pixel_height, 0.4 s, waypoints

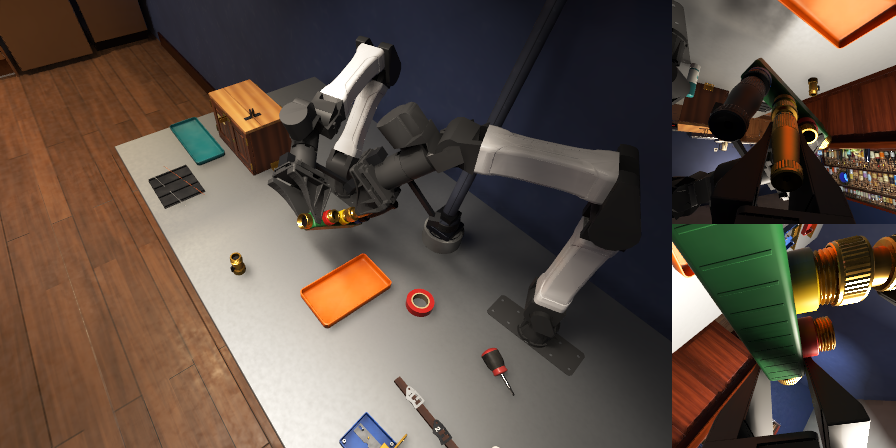R -46 608 547, -8 30 -95, 70 -66 -27, 36. L 57 589 565, -69 69 24, -43 -11 -90, 24. Camera 807, 0 75 66, 100 0 0

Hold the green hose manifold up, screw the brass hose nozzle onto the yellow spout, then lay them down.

R311220200500500500490 L362206218500500501515
